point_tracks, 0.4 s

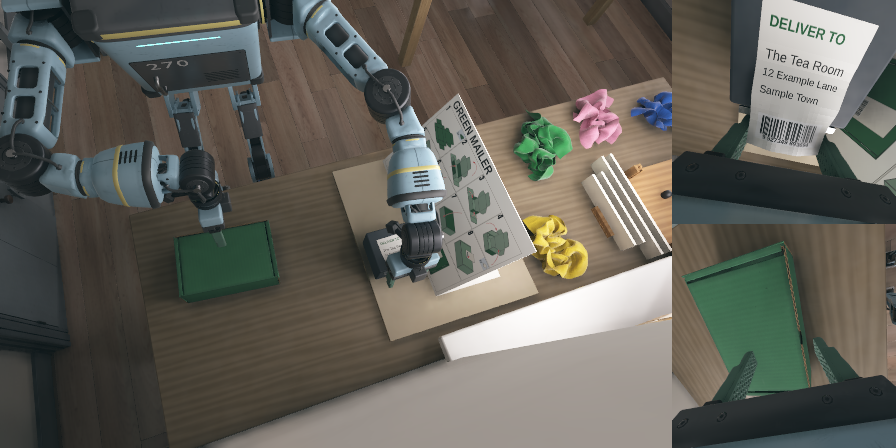R -284 10 1021, -2 54 84, -25 -82 52, 74. L 175 134 1053, -2 50 86, 94 -28 18, 73. Base. Camera 1095, 7 -36 -93
0: (206.7, 197.8, 0.920)
1: (220.3, 243.3, 0.996)
2: (216.4, 211.4, 1.045)
10: (412.9, 255.7, 0.949)
11: (421.4, 271.0, 1.061)
12: (387.4, 282.1, 1.044)
base: (0.000, 0.000, 0.000)

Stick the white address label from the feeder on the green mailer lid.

10: (413.2, 255.4, 0.947)
11: (419.8, 271.3, 1.058)
12: (389.4, 281.3, 1.044)
